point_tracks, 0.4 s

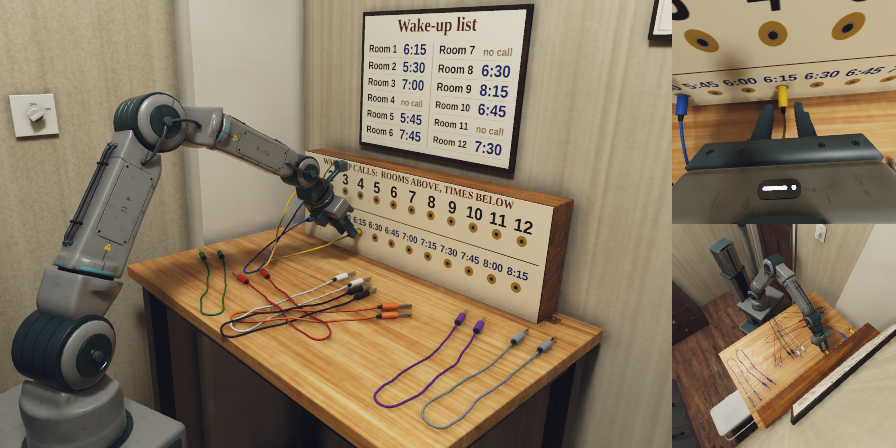R 27 16 1326, 47 59 65, 68 23 -70, 29. Camera 497, 2 -95 -31
0: (321.8, 199.1, 1.247)
1: (339.1, 227.2, 1.343)
2: (353.0, 232.1, 1.309)

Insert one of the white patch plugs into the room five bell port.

0: (311.0, 206.4, 1.165)
1: (331.0, 236.1, 1.259)
2: (344.2, 241.1, 1.227)
